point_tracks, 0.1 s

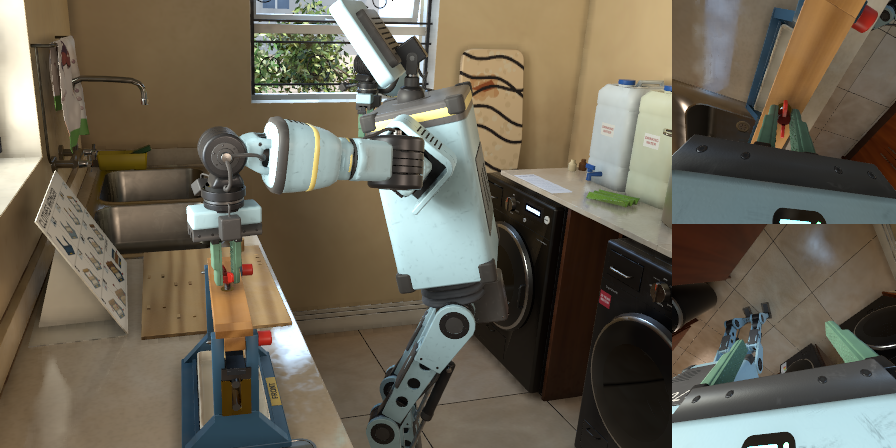R 96 -301 2106, -2 95 31, 25 -30 92, 110. L -179 85 1075, -2 95 32, 92 -11 37, 17. Base. Camera 666, 3 -95 -31
0: (366.2, 91.8, 2.069)
1: (360.5, 132.9, 2.046)
2: (369.0, 126.2, 2.166)
10: (223.2, 205.2, 1.037)
11: (237.0, 273.4, 1.082)
12: (214.8, 276.5, 1.068)
base: (0.000, 0.000, 0.000)

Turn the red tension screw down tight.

0: (366.0, 92.0, 2.068)
1: (360.3, 133.2, 2.046)
2: (368.8, 126.4, 2.166)
10: (222.8, 205.0, 1.038)
11: (231.3, 275.2, 1.075)
12: (219.0, 274.8, 1.075)
